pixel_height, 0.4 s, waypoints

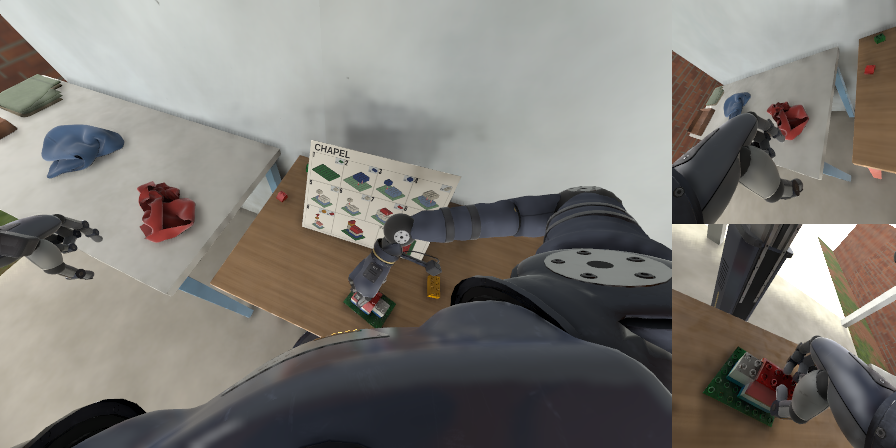R 87 628 143, 0 100 0, -63 0 -77, 8, tips 17 30 107, 18 62 108, 7 44 74, -10 40 66, -21 39 59. L -455 388 157, -1 100 0, 29 0 -96, 40, tips 15 -9 124, 15 -84 126, 6 -43 74, -10 -40 66, -21 -39 59. Base. Head -17 60. Camera 706, 0 87 50, 100 0 0

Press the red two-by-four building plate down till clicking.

R366292076500499500497t500502499i501495499m500500500r500500500l500500500 L089254318500500500501t500500500i500500500m500500500r500500500l500500499 B500500500 E501500
